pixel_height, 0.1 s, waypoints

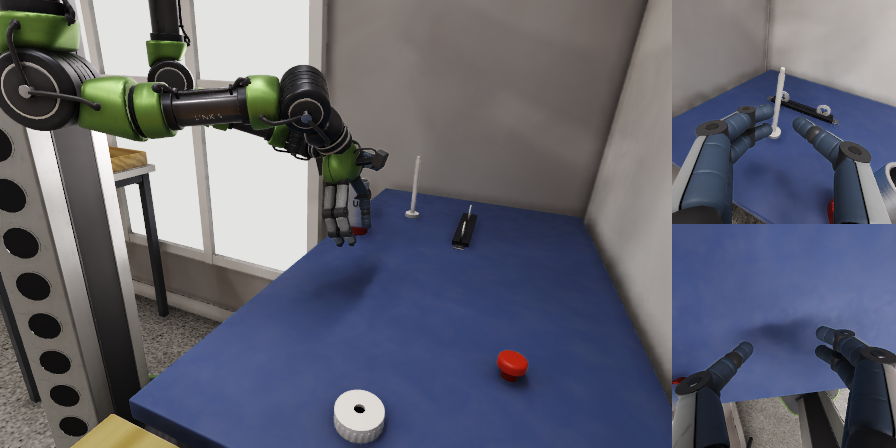R 44 251 622, 25 96 -12, -47 1 -88, 69, tips 0 -44 146, 12 43 146, -12 42 147. L 115 221 1008, 97 22 -6, -4 -6 -100, 21, tips 0 18 144, 12 -19 145, -12 -20 146. Base. Camera 366, 1 37 93, 100 -4 0

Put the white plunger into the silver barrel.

R353258100498496499501t500500500i500500500m500500500 L394155169506496529505t500504502i500498501m500499501 B500500500
